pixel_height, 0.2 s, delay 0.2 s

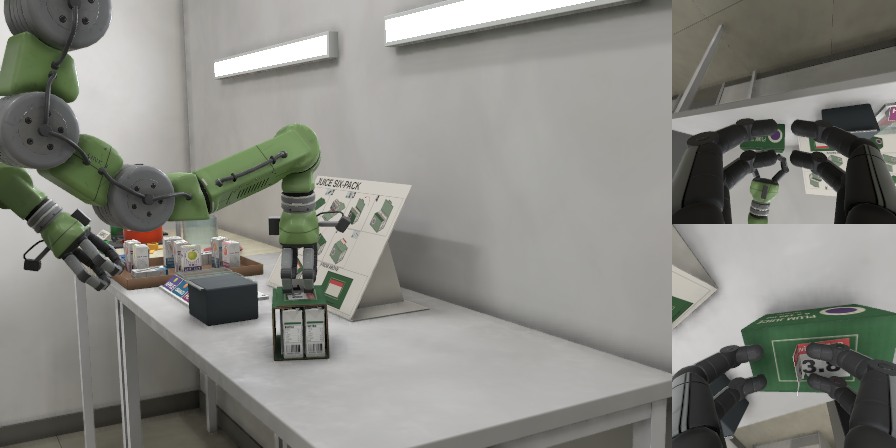R -69 289 1342, -1 99 15, -4 15 -99, 41, tips 18 -27 130, 18 30 131, -18 33 131, -18 -27 131. L -398 264 1333, 69 72 10, -15 0 99, 12, tips 18 14 131, 18 -14 130, -18 -15 130, -18 15 130. Base. Camera 387, 0 13 99, 100 2 0

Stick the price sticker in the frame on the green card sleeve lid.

R300286099493500500509t500499500i500507501m500501499r500498500 L116279124500500500501t500501500i500500500m500500500r500499500 B500500500
